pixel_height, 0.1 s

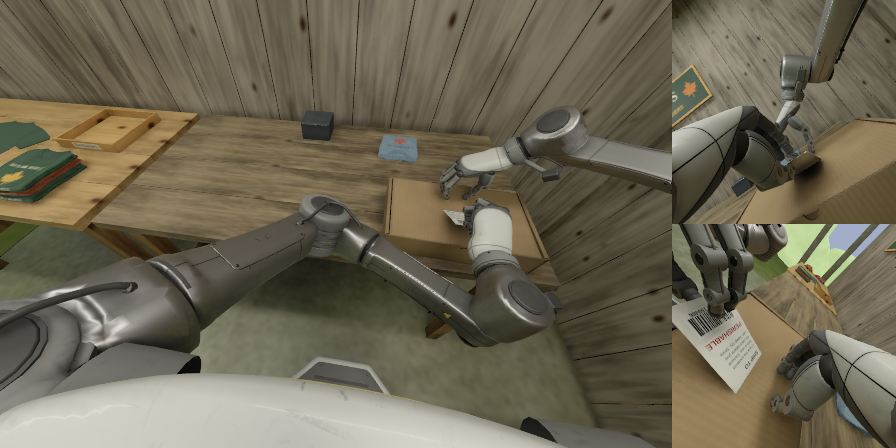R 341 445 455, -2 100 7, -98 -4 21, 33, tips 15 27 134, 25 76 135, 6 76 135, -11 76 132. L 314 401 320, 15 71 69, -15 71 -69, 14, tips 16 -36 134, 26 -66 135, 7 -65 135, -11 -43 71. Base. Head 9 52. Camera 536, 0 79 62, 100 0 0

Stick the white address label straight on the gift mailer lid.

R456195088500500500506t499495501i500500500m500500500r500500500 L473222135500500500504t499502501i500499500m500498501r500500501 B500500500
